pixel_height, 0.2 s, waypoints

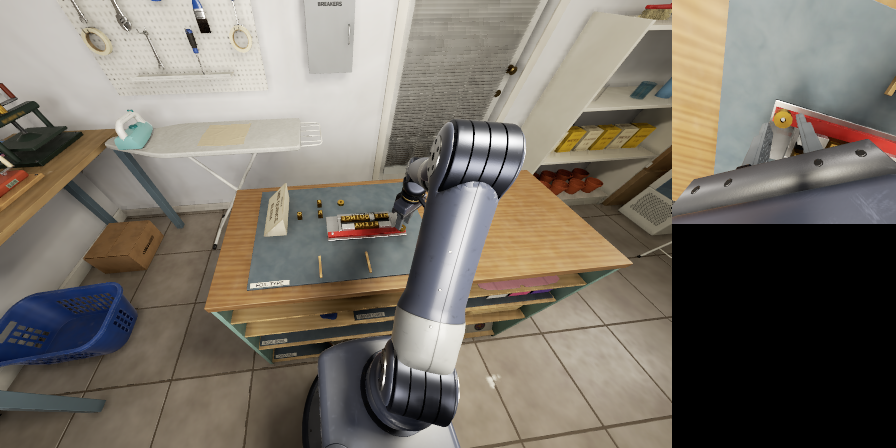R 238 598 531, 0 100 0, -77 0 -64, 36. Base. Head -6 49. Camera 655, 0 75 66, 100 0 0

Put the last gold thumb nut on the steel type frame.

R397218068500463500500 B500500500
